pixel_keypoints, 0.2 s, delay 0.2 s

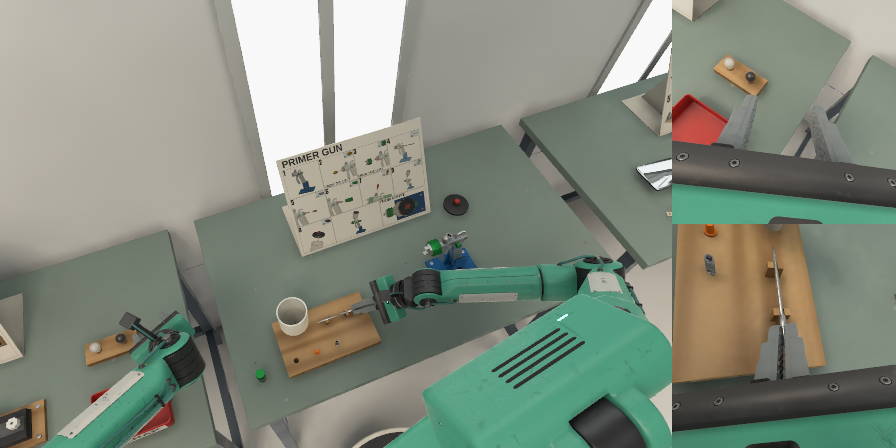R 57 221 1212, -76 34 55, -33 -94 12, 4. L -385 217 964, -56 -8 83, 67 -62 40, 53. Base. Camera 1180, -1 -55 -84

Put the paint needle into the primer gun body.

R559606496521627497519618496 L330679500 B500500500
